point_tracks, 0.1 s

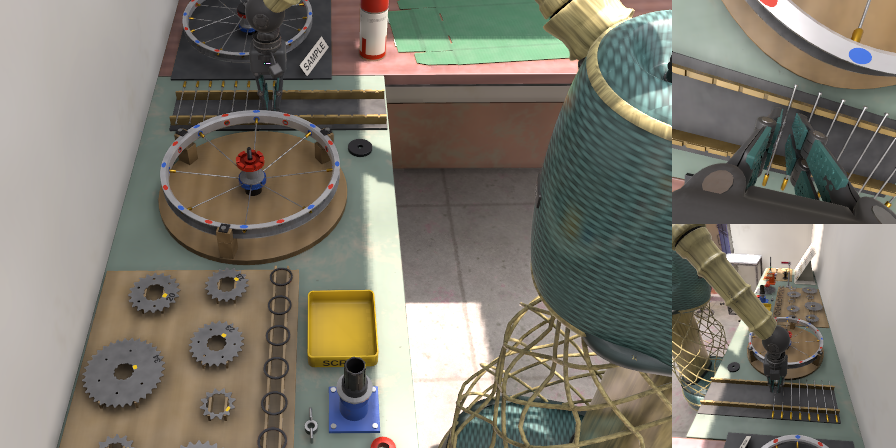R -156 -302 1786, 0 70 72, -100 0 -1, 16. Base. Camera 1130, 0 -70 -72
0: (267.2, 54.6, 1.700)
1: (277.8, 97.4, 1.787)
2: (262.6, 97.4, 1.786)
base: (0.000, 0.000, 0.000)

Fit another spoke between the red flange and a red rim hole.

0: (267.4, 57.6, 1.705)
1: (277.9, 100.1, 1.792)
2: (262.8, 100.1, 1.791)
